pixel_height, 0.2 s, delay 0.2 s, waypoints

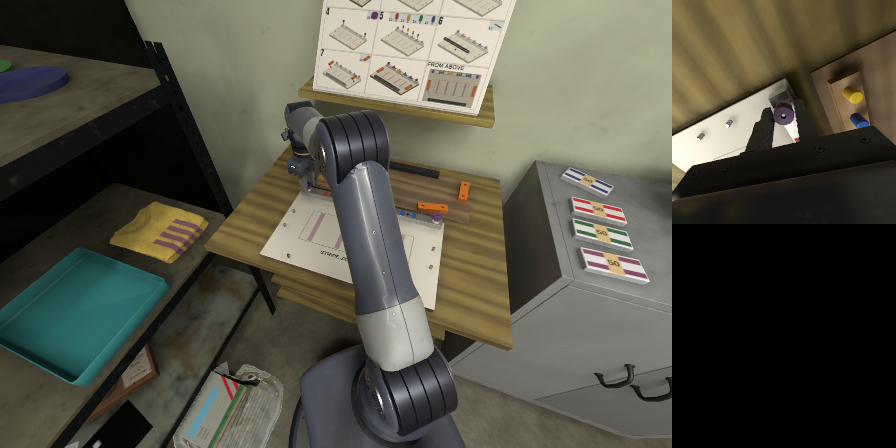R -89 546 632, 0 100 0, 50 0 87, 29. Base. Camera 601, 0 76 65, 100 0 0

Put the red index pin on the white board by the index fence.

R306176085500500500499 B500500500
